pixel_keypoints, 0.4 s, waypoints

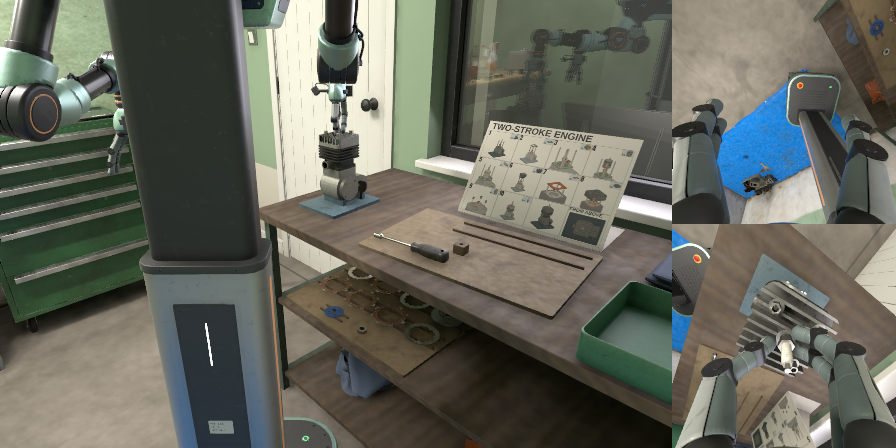R 7 -298 1416, 2 91 41, 23 -40 89, 17, tips 0 -18 145, 12 17 146, -12 17 147. L -474 -138 1106, 3 92 39, 100 -2 -3, 126, tips 0 75 145, 12 -74 147, -12 -74 147. Base. Camera 540, -2 -92 -40

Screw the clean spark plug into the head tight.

R502299501507359501498356501t500500500i500500500m500500500 L297341499337414500278416499 B500500500
